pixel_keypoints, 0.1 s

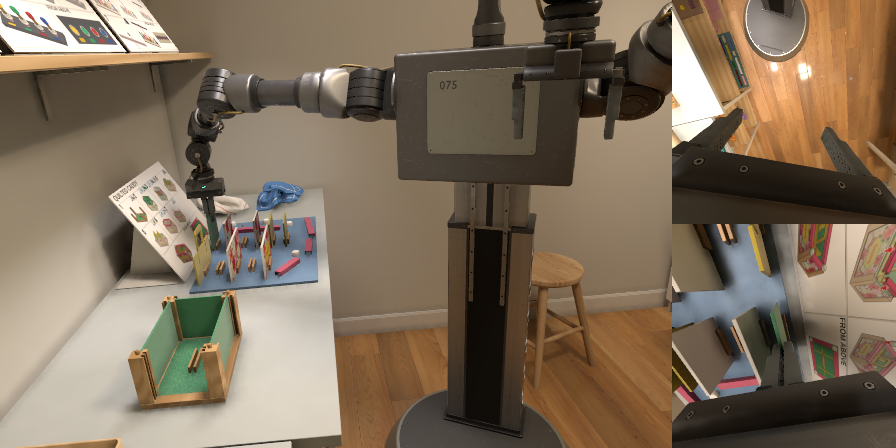R -393 -20 1504, 8 93 35, -100 10 -2, 3. L 332 -138 703, 8 94 34, 91 8 -41, 110. Base. Camera 576, -8 -94 -34

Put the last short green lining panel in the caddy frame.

R365408487374464487369464487 L731229499774359499676359499 B500500500
